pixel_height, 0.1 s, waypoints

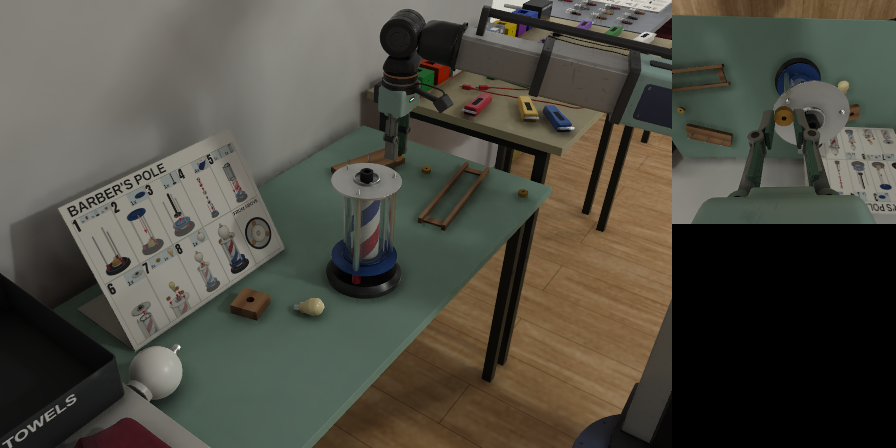R 119 592 1133, 0 100 1, -56 1 -83, 25. Base. Camera 893, 0 56 83, 100 0 0

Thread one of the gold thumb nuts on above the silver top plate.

R394155289500500500488 B500500500
